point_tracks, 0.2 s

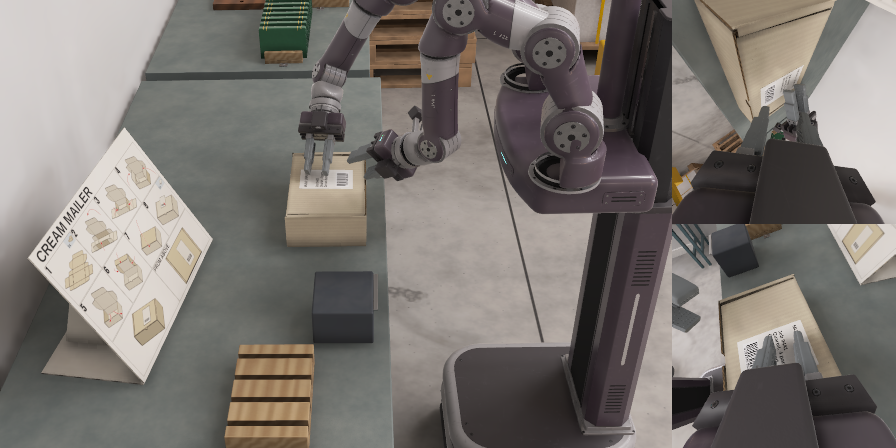R -41 -121 1885, -12 95 -28, -98 -7 18, 28. L 55 -122 1795, -62 14 78, -67 -60 -43, 41. Base. Camera 1103, -3 -81 -58
0: (322.7, 116.0, 1.919)
1: (326.7, 167.7, 1.881)
2: (304.9, 166.4, 1.889)
10: (400.9, 151.9, 1.702)
11: (351.7, 154.1, 1.782)
12: (371.4, 172.9, 1.809)
base: (0.000, 0.000, 0.000)

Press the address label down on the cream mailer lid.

0: (335.3, 106.8, 1.905)
1: (339.8, 158.8, 1.867)
2: (317.7, 157.5, 1.876)
10: (400.5, 157.6, 1.658)
11: (347.7, 157.2, 1.734)
12: (372.0, 180.7, 1.766)
